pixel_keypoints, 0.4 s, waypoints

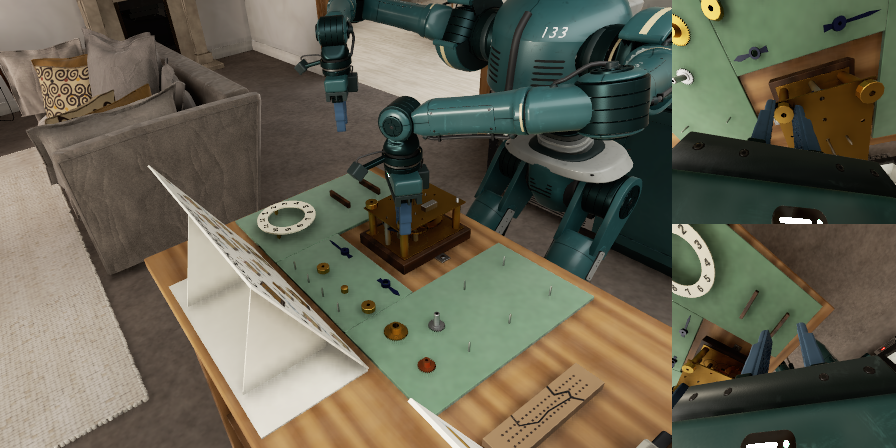R 14 -241 1156, 10 82 57, 10 -57 81, 34. L 127 -1 917, 9 82 56, -8 -55 83, 24. Base. Camera 621, -10 -82 -56

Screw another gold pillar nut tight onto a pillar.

R500273500 L566414500567494489566503511 B500500500
